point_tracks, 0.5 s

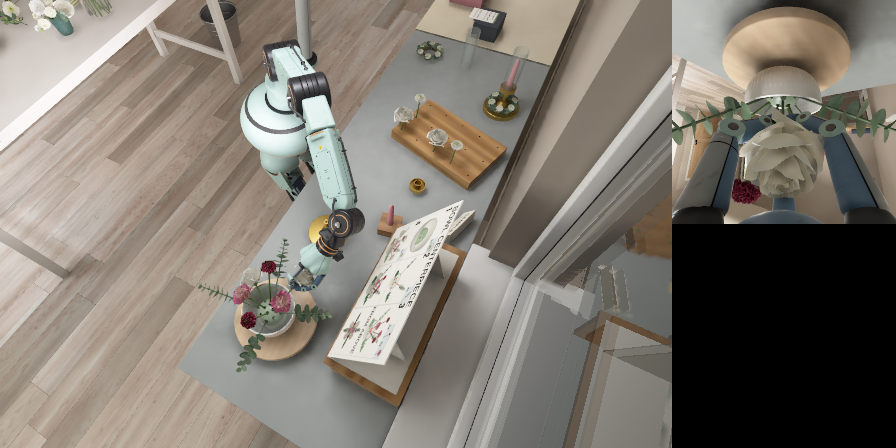R -113 170 1154, -56 70 45, 13 61 -78, 2, tips 0 -10 144, 7 4 144, -7 4 144. Base. Camera 1236, -7 -50 -87
0: (317.7, 255.5, 1.100)
1: (294.3, 281.0, 1.162)
2: (294.7, 286.6, 1.145)
3: (0.000, -0.010, 0.144)
4: (0.007, 0.004, 0.144)
5: (-0.007, 0.004, 0.144)
base: (0.000, 0.000, 0.000)

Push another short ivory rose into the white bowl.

0: (312.4, 260.9, 1.105)
1: (289.5, 286.2, 1.167)
2: (289.8, 291.4, 1.151)
3: (0.000, -0.004, 0.141)
4: (0.000, 0.001, 0.141)
5: (0.002, 0.000, 0.139)
